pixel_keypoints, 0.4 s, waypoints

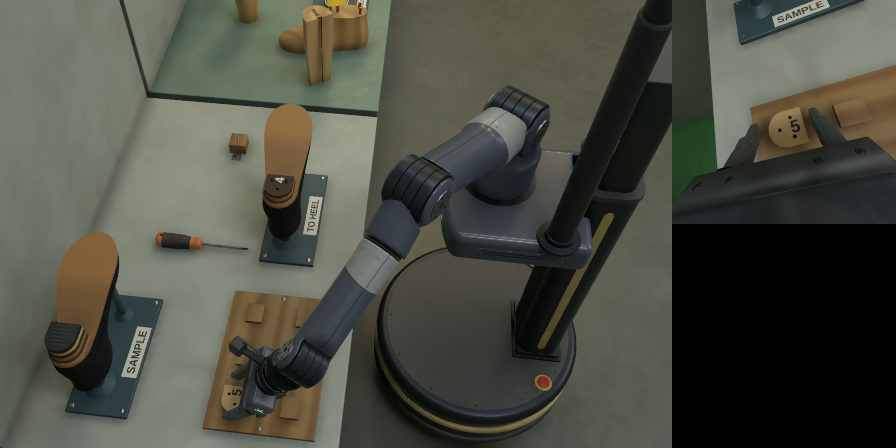R -190 318 1293, -61 42 68, 12 -79 60, 71. Base. Camera 2067, 0 -60 -80

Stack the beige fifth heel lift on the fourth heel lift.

R433732506394791505404724505
